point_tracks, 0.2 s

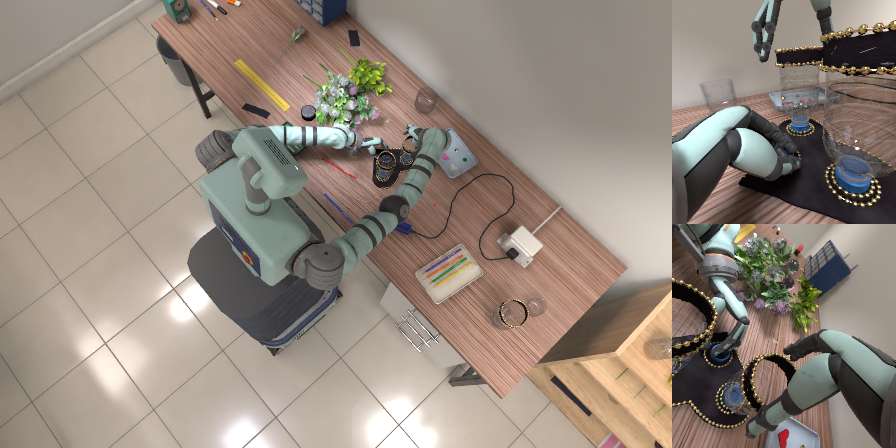R 274 -291 1815, -1 33 94, -39 -87 30, 81, tips 12 -10 103, 18 88 105, 3 89 105. L 181 -252 1914, 51 68 52, -79 61 -2, 4, tips 12 -31 104, 17 -48 106, 3 -48 105. Base. Camera 1753, 1 -32 -95
0: (416.4, 125.2, 1.702)
1: (417.1, 153.9, 1.800)
2: (404.9, 130.9, 1.830)
3: (0.012, -0.010, 0.103)
4: (0.018, 0.088, 0.105)
5: (0.003, 0.089, 0.105)
10: (367.4, 132.0, 1.852)
11: (380.1, 158.5, 1.914)
12: (385.1, 154.7, 1.914)
13: (0.012, -0.031, 0.104)
14: (0.017, -0.048, 0.106)
15: (0.003, -0.048, 0.105)
base: (0.000, 0.000, 0.000)

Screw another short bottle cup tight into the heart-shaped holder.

0: (416.1, 126.4, 1.704)
1: (416.8, 155.0, 1.802)
2: (404.6, 132.0, 1.832)
3: (0.013, -0.011, 0.103)
4: (0.018, 0.089, 0.105)
10: (367.4, 132.3, 1.855)
11: (379.8, 158.9, 1.917)
12: (385.0, 154.9, 1.917)
13: (0.013, -0.031, 0.104)
15: (0.003, -0.051, 0.106)
